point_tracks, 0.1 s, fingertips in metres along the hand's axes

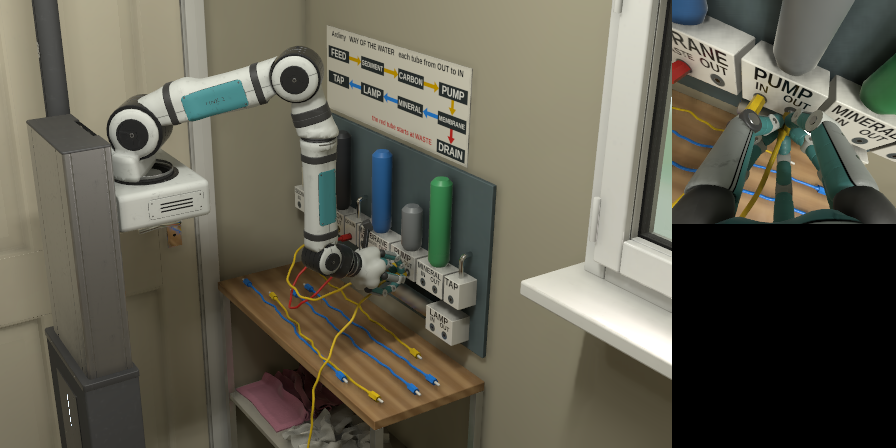R 141 122 2220, 69 20 70, 32 78 -53, 14, tips 0 -15 147, 15 -5 147, 8 12 148, -9 13 147, -15 -5 147. Base. Camera 1956, -1 -93 -38
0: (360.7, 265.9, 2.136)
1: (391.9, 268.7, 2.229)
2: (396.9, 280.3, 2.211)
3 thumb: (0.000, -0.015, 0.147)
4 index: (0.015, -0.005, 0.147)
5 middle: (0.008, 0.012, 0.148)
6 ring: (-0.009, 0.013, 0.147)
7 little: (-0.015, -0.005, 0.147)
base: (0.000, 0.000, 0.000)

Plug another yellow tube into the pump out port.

0: (363.1, 264.8, 2.138)
1: (395.2, 270.0, 2.228)
2: (398.1, 276.8, 2.217)
3 thumb: (0.000, -0.010, 0.144)
4 index: (0.007, -0.002, 0.143)
5 middle: (0.002, 0.004, 0.143)
6 ring: (-0.004, 0.007, 0.143)
7 little: (-0.006, -0.002, 0.142)
